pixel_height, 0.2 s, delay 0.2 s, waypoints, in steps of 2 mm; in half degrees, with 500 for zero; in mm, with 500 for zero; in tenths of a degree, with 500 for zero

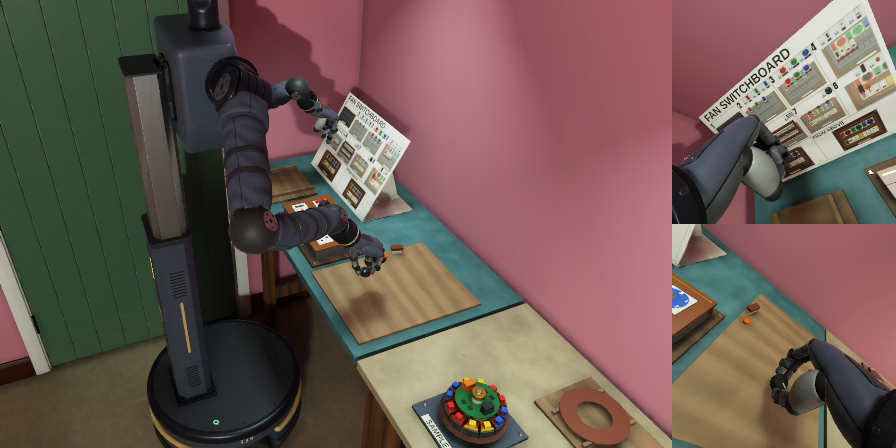R 107 966 1182, 0 100 0, 93 0 38, 19, tips 15 30 124, 24 64 125, 6 64 125, -10 41 57, -21 41 52. L 0 865 1733, 0 100 0, -86 0 -51, 0, tips 21 -44 80, 18 -46 124, 6 -44 75, -10 -40 66, -22 -39 60. Base. Camera 1853, 2 57 82, 100 -3 0

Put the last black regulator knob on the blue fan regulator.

R356246449500403501485t501509497i499496499m500495498r499502498l500501498 L327139494500501500500t501499500i499497501m500500500r500500500l500500500 B500500500
